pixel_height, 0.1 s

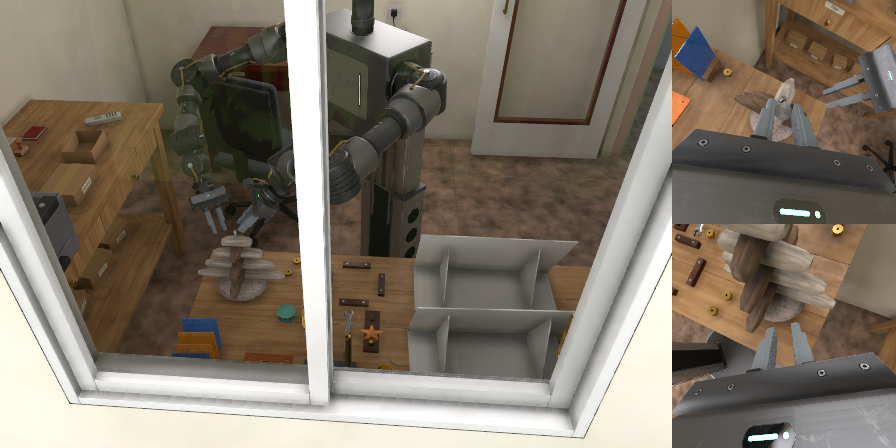R -377 1178 1407, 31 79 -53, -86 0 -50, 21. L -280 1079 1305, -67 73 -12, -18 0 98, 23. Base. Camera 1323, -1 64 77, 100 1 0

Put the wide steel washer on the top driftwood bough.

R218227144 L240224243500500500495
